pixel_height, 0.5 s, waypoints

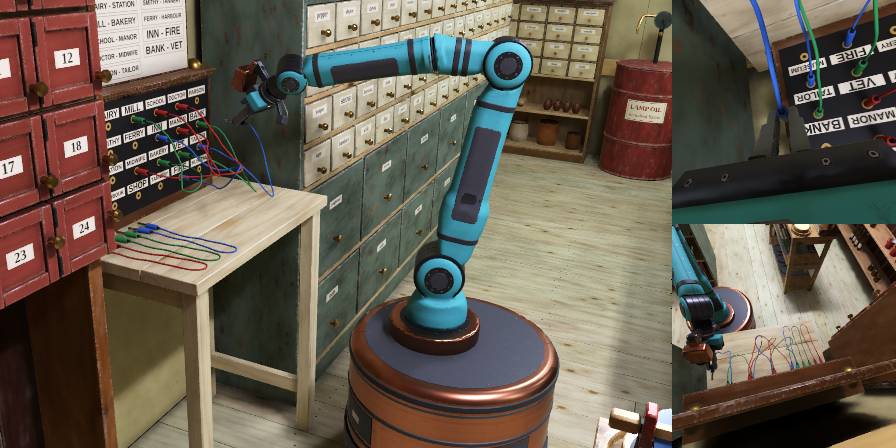R -254 462 1961, -67 65 36, -47 0 -88, 13. Camera 678, 1 36 93, 100 -4 0

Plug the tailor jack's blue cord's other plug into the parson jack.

R218100273500492500487
